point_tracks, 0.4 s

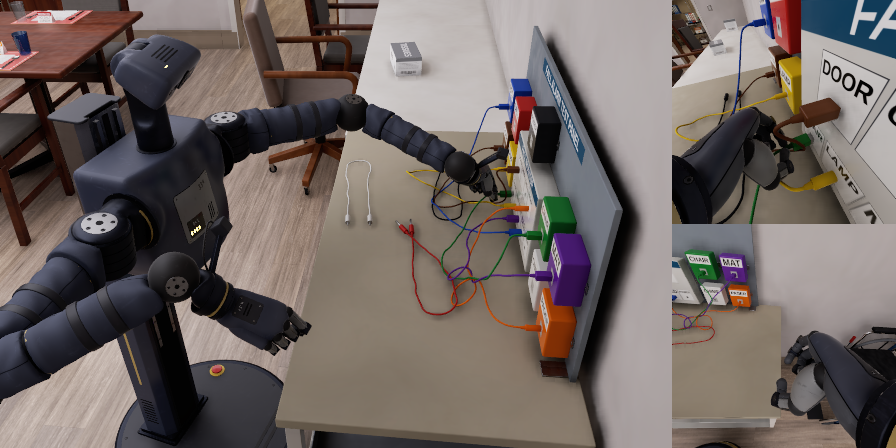R -85 172 1013, 25 44 86, 90 22 -37, 14, tips 17 26 106, 17 67 108, 7 43 75, -10 40 66, -21 39 60. L 429 -75 1642, 54 69 48, -12 63 -77, 0, tips 18 -36 107, 19 -53 108, 6 -44 74, -10 -40 66, -21 -39 59. Base. Camera 941, -4 -82 -57
0: (257.9, 303.0, 0.910)
1: (275.0, 324.0, 1.020)
2: (292.9, 329.7, 1.007)
3: (0.017, 0.026, 0.106)
4: (0.017, 0.067, 0.108)
5: (0.007, 0.043, 0.075)
6: (-0.010, 0.040, 0.066)
7: (-0.021, 0.039, 0.060)
10: (475.4, 162.2, 1.585)
11: (494.8, 197.5, 1.634)
12: (494.2, 193.1, 1.650)
13: (0.018, -0.036, 0.107)
14: (0.019, -0.053, 0.108)
15: (0.006, -0.044, 0.074)
16: (-0.010, -0.040, 0.066)
17: (-0.021, -0.039, 0.059)
base: (0.000, 0.000, 0.000)

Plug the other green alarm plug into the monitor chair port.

0: (257.9, 303.1, 0.910)
1: (275.1, 324.1, 1.019)
2: (292.8, 329.8, 1.007)
10: (478.6, 162.3, 1.584)
11: (498.0, 197.6, 1.633)
12: (497.4, 193.2, 1.649)
13: (0.019, -0.041, 0.104)
14: (0.020, -0.049, 0.106)
15: (0.006, -0.044, 0.072)
16: (-0.010, -0.040, 0.065)
17: (-0.021, -0.039, 0.058)
